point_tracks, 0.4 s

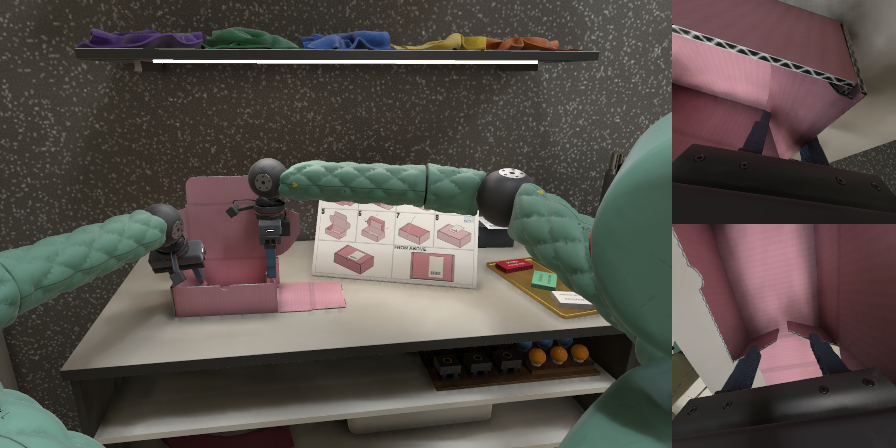R -150 98 1036, -1 95 31, -14 -31 94, 68. L -347 133 1057, 3 63 78, -99 12 -6, 38. Base. Camera 505, 0 -95 -32
0: (268.9, 215.9, 0.999)
1: (270.8, 272.7, 0.995)
2: (270.8, 257.5, 1.078)
10: (173.6, 249.4, 0.963)
11: (177.3, 280.1, 1.055)
12: (201.7, 277.0, 1.058)
base: (0.000, 0.000, 0.000)

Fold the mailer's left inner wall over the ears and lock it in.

0: (269.2, 221.9, 1.004)
1: (271.4, 278.6, 0.998)
2: (271.2, 263.0, 1.083)
10: (174.8, 255.4, 0.968)
11: (178.2, 284.8, 1.058)
12: (194.9, 284.1, 1.062)
